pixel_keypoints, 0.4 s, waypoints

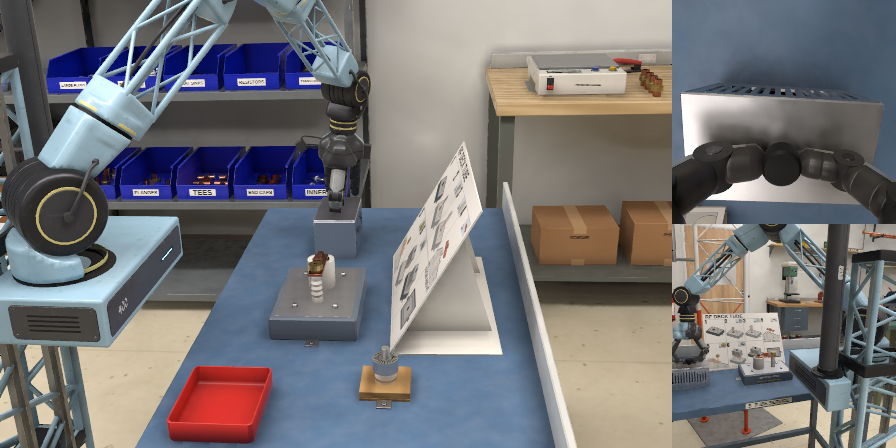R 4 -41 1842, -6 92 39, 11 -38 92, 21, tips 0 -25 157, 30 109 170, 0 19 159, -30 109 170. Camera 1520, -4 -93 -36

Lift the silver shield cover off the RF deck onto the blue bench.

R504391497500471496502460499t500499500i500500500m500500500r500500500
